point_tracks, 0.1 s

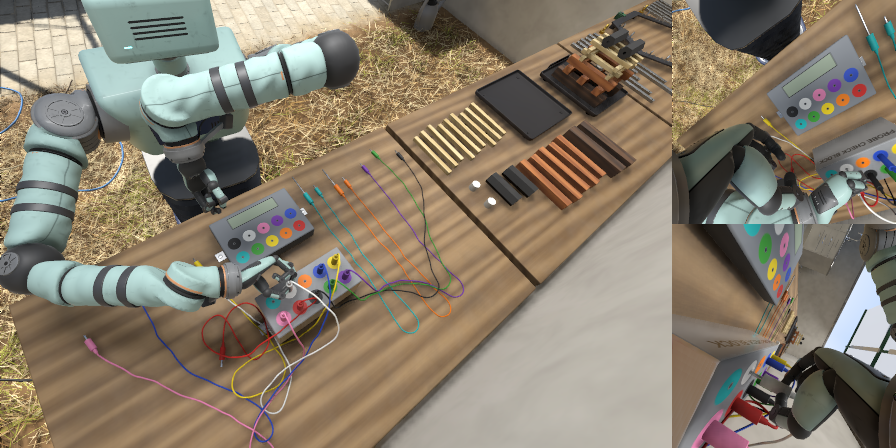R -86 129 637, 78 55 29, 40 -80 44, 1, tips 13 29 89, 15 48 91, 5 38 53. L -218 -23 600, 56 82 11, 58 -29 -76, 10, tips 14 -23 91, 15 -56 92, 5 -36 62. Base. Camera 1584, 14 -46 -88
0: (242.0, 255.2, 0.602)
1: (290.4, 290.7, 0.632)
2: (295.3, 281.3, 0.642)
3: (0.013, 0.029, 0.089)
4: (0.015, 0.048, 0.091)
5: (0.005, 0.038, 0.053)
10: (183.4, 158.2, 0.587)
11: (223.8, 208.4, 0.588)
12: (219.2, 213.4, 0.611)
13: (0.014, -0.023, 0.091)
14: (0.015, -0.056, 0.092)
15: (0.005, -0.036, 0.062)
base: (0.000, 0.000, 0.000)

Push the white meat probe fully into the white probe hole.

0: (243.3, 258.4, 0.616)
1: (290.7, 292.7, 0.647)
2: (295.1, 284.1, 0.656)
3: (0.017, 0.050, 0.075)
4: (0.020, 0.027, 0.075)
10: (183.5, 158.5, 0.587)
11: (224.0, 208.8, 0.588)
12: (219.3, 213.7, 0.611)
13: (0.014, -0.024, 0.091)
14: (0.015, -0.055, 0.092)
